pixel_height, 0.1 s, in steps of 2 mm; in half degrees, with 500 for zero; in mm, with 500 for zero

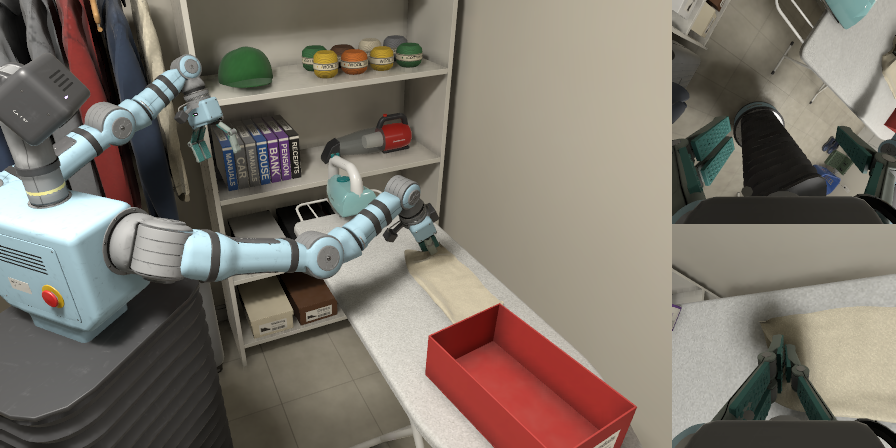R 216 706 1051, 38 86 35, 34 22 -92, 1. L -318 524 1230, 28 94 -21, 80 -35 -48, 120. Camera 1624, -1 52 86, 100 3 0

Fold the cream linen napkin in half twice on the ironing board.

R433242469498497499499 L220155550
